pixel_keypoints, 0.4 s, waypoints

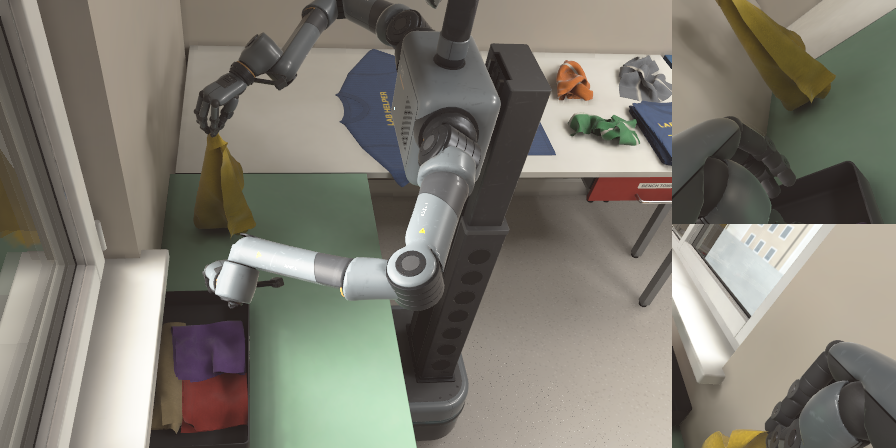R -292 -222 1567, -35 83 44, -59 17 -79, 0, tips 16 37 124, 23 47 124, 6 49 125, -13 47 121. L -242 157 1491, -13 63 77, 40 74 -54, 33, tips 17 -22 124, 26 -71 124, 6 -72 124, -15 -72 121. Base. Camera 2133, 8 -69 -72

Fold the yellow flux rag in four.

R396270481377337479371336480t505533484i498483492m500490495r500500500 L392556500396615501389591499t500500500i500500500m500500500r500500500 B500500500
